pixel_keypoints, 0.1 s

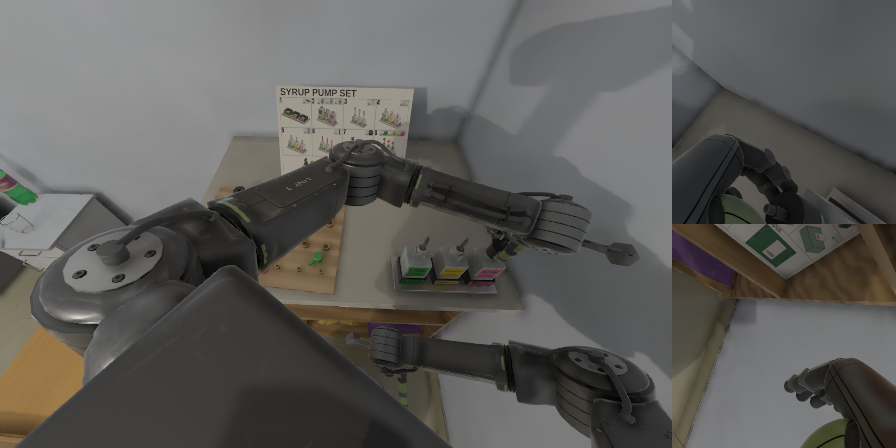R 194 395 618, 23 95 23, 59 -32 74, 96, tips 15 -12 123, 21 106 124, 4 106 125, -13 107 122, -28 104 102. L 365 53 550, 1 61 80, -46 71 -54, 35, tips 15 -21 125, 24 -72 126, 6 -71 126, -10 -41 66, -22 -39 59. Base. Head 37 53. Camera 1418, 0 -60 -80

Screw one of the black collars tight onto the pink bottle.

R568673500t500500500i500500500r500500500 L695482502658546506664523496i500504500m500504500r500500499l500500500 B500500500
